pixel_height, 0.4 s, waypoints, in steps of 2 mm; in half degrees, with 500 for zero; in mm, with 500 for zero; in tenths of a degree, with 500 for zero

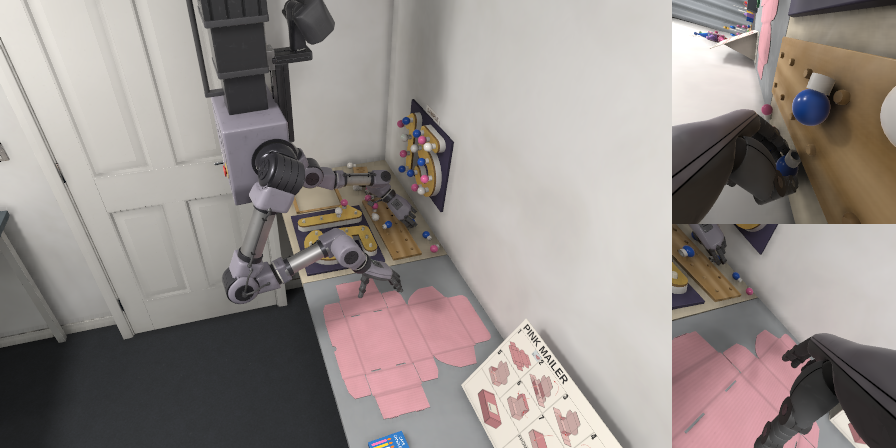R 114 1118 1042, 4 99 -11, 92 0 39, 96, tips 15 -12 123, 26 105 124, 5 106 125, -16 106 122, -40 102 103. L 294 1260 1558, 63 75 21, -32 0 95, 23, tips 14 -27 124, 22 -65 126, 5 -65 125, -11 -40 63, -27 -38 57. Base. Camera 2082, -1 63 78, 100 2 0

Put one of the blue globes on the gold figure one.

R377288482t500500500 L402207439500482500485t502484495i499510497m500507497r500499496l500500497 B500500500
